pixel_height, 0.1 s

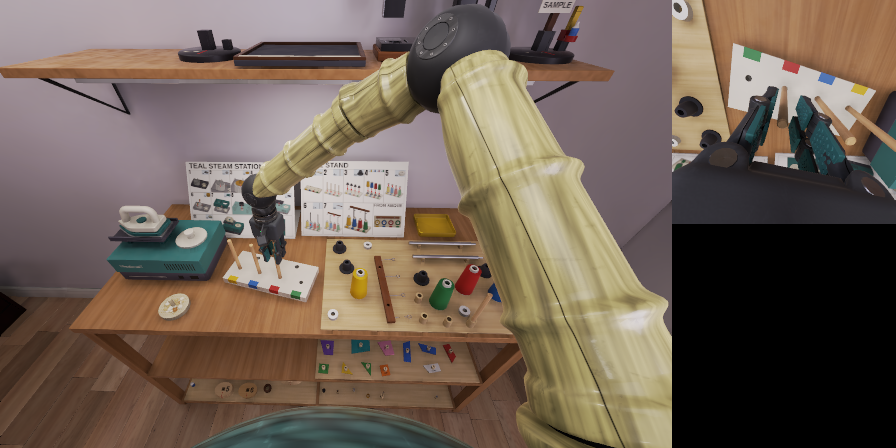R -189 594 538, 0 100 0, -96 1 26, 26. Base. Camera 742, 0 66 75, 100 0 0

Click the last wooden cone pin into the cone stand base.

R273251155 B500500500
